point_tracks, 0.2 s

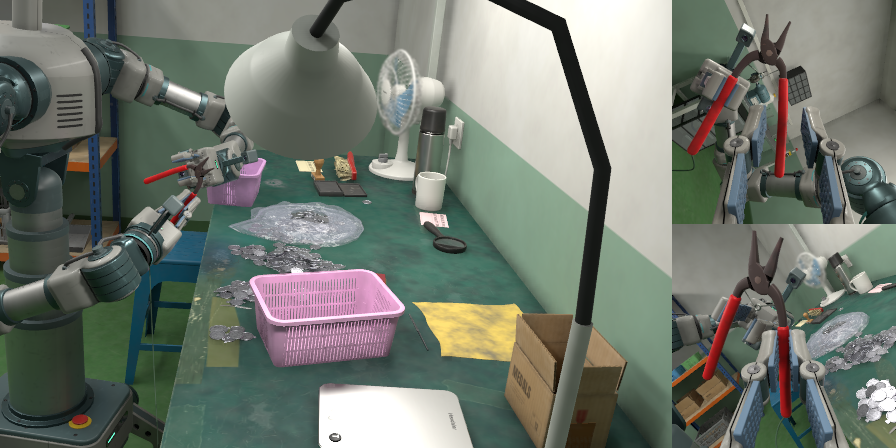R -254 -37 1226, 34 -50 79, 77 63 7, 8. L -269 -97 1274, -14 9 -99, -27 -96 -5, 30. Camera 643, 8 -94 -34
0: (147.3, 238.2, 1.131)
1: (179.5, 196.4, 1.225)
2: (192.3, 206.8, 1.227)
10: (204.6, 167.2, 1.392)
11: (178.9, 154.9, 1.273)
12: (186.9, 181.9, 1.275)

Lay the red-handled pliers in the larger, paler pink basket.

0: (151.4, 236.5, 1.128)
1: (185.6, 199.1, 1.226)
2: (194.7, 206.7, 1.227)
10: (211.2, 166.9, 1.432)
11: (186.8, 154.8, 1.313)
12: (194.5, 181.0, 1.315)
